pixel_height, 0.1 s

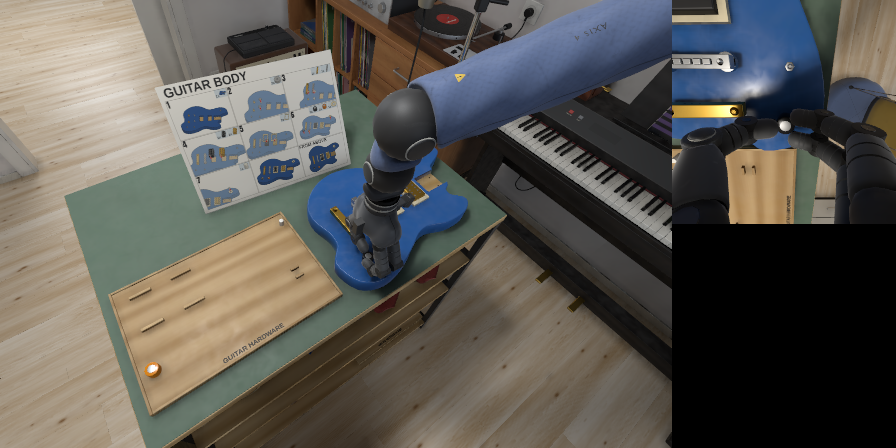R 102 634 383, 0 100 0, 52 0 -86, 12, tips 0 -18 158, 15 16 160, -15 16 160. Base. Camera 699, 4 81 59, 100 -5 0

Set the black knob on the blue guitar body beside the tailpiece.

R366256061500500500488t500504498i500497498m500497498 B500500500
